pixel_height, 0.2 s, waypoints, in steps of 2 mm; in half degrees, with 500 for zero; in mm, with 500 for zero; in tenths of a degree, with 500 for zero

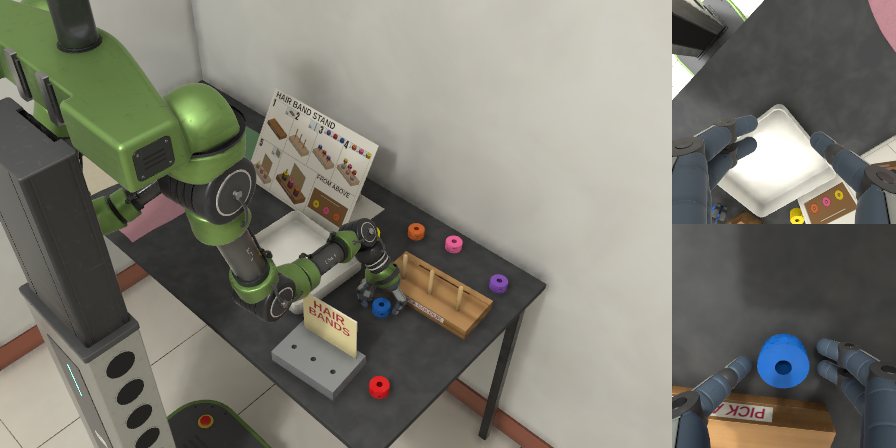R 112 1410 1183, 0 100 0, -89 0 45, 62, tips 0 -40 146, 12 39 147, -12 39 146. L -317 1221 1367, 0 100 0, -1 0 100, 50, tips 0 34 145, 12 -33 146, -12 -33 146. Base. Camera 2214, 0 69 73, 100 0 0

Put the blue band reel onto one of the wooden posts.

R380304402500500500499t500502500i500498500m500498500 L215203497500500500499t500500500i500500500m500500500 B500500500
